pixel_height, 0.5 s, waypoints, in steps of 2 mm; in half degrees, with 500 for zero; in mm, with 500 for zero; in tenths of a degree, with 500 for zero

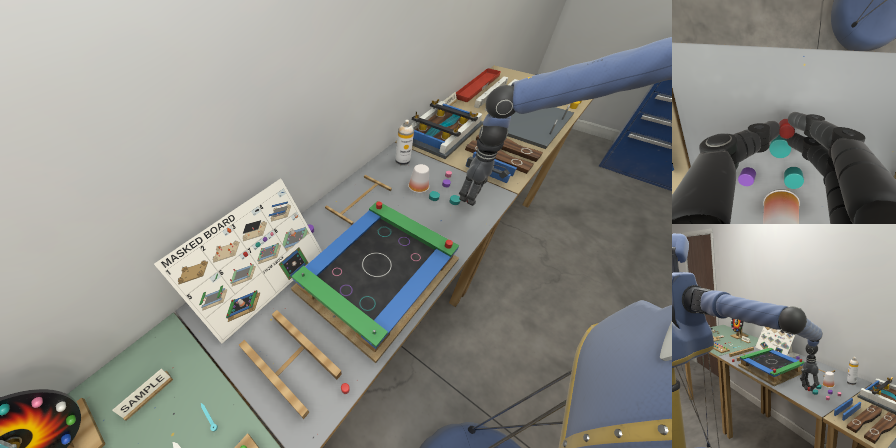R 443 829 852, 0 100 0, -69 1 -72, 8, tips 0 -16 176, 15 14 178, -15 15 178. Base. Camera 1773, -5 74 67, 100 7 0

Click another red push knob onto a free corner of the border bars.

R466193513500500500492t500513494i500490496m500489496 B500500500
